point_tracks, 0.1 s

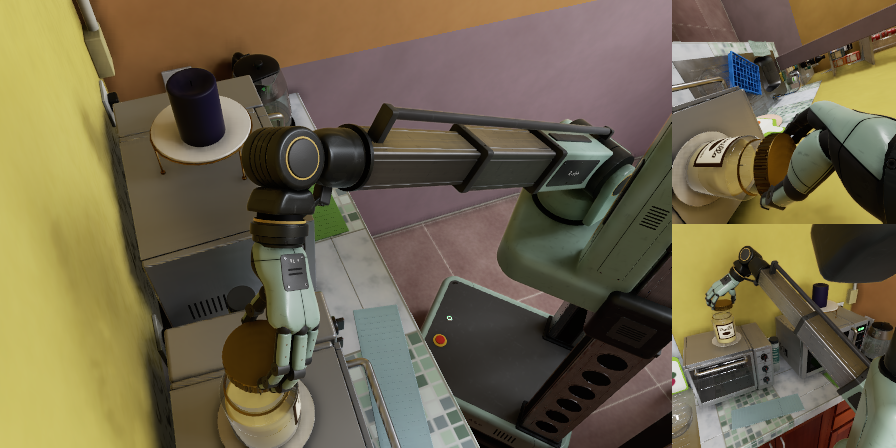R -85 150 659, -46 73 50, 52 68 -52, 78, tips 15 1 125, 21 93 126, 3 95 125, -12 90 122. Camera 1098, 1 -61 -79
0: (308.4, 279.0, 0.599)
1: (247.8, 315.2, 0.685)
2: (284.1, 379.8, 0.634)
3: (0.015, 0.001, 0.125)
4: (0.021, 0.093, 0.126)
5: (0.003, 0.095, 0.125)
6: (-0.012, 0.090, 0.122)

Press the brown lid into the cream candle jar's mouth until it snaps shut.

0: (302.9, 290.8, 0.594)
1: (245.0, 330.7, 0.675)
2: (275.7, 386.6, 0.632)
3: (0.017, 0.045, 0.119)
4: (0.020, 0.067, 0.125)
5: (0.004, 0.079, 0.124)
